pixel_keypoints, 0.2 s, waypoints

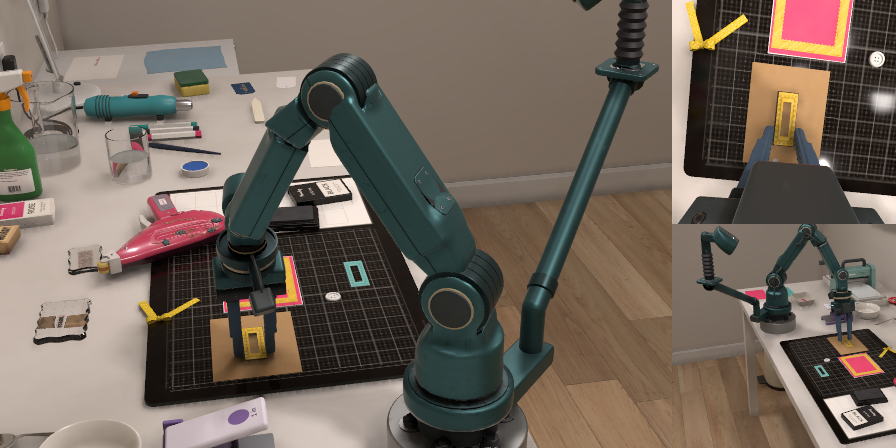R -102 150 1171, -1 76 65, 98 -10 14, 28. Camera 1442, -3 -89 -45

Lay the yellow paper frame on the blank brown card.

R412573499402681500433675499
